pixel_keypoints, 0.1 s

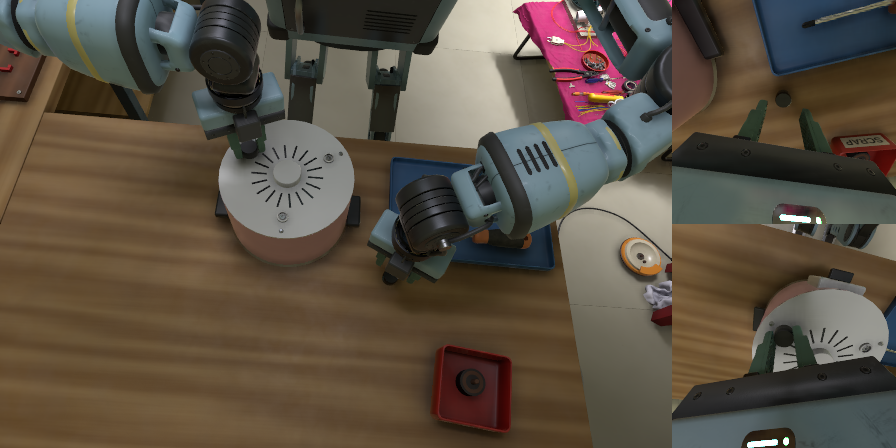R -135 -120 674, -6 40 91, 93 -31 20, 25. L 99 70 705, -6 39 92, 86 49 -15, 46. Base. Camera 730, 7 -40 -92

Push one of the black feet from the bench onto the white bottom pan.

R402313515407391517419385509 L577523500 B500500500
